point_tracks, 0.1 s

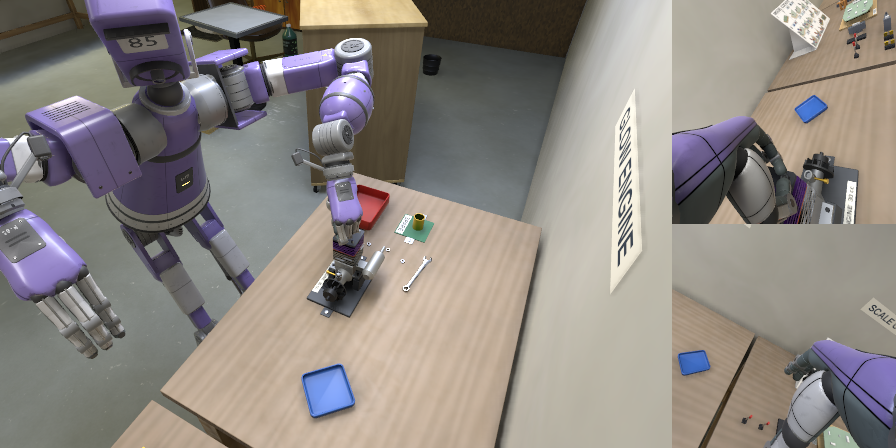R -308 104 499, 1 74 68, 79 41 -46, 96, tips 15 -12 123, 21 106 124, 4 106 125, -13 107 122. L 8 32 910, 0 73 68, -28 -65 70, 0, tips 18 -36 105, 19 -56 108, 6 -44 64, -10 -42 57. Base. Camera 796, -1 -74 -68
0: (36.4, 237.7, 0.418)
1: (63.0, 284.3, 0.526)
2: (110.7, 331.9, 0.473)
3: (0.015, -0.012, 0.123)
4: (0.021, 0.106, 0.124)
5: (0.004, 0.106, 0.125)
6: (-0.013, 0.107, 0.122)
10: (339.1, 195.6, 0.829)
11: (337.5, 234.1, 0.917)
12: (340.0, 240.2, 0.903)
13: (0.018, -0.036, 0.105)
14: (0.019, -0.056, 0.108)
15: (0.006, -0.044, 0.064)
16: (-0.010, -0.042, 0.057)
base: (0.000, 0.000, 0.000)

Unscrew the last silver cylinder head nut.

0: (36.0, 236.7, 0.418)
1: (62.7, 283.7, 0.526)
2: (110.4, 331.3, 0.473)
10: (338.8, 195.7, 0.830)
11: (335.4, 234.8, 0.917)
12: (341.4, 239.5, 0.906)
13: (0.019, -0.044, 0.101)
14: (0.020, -0.047, 0.103)
15: (0.006, -0.044, 0.063)
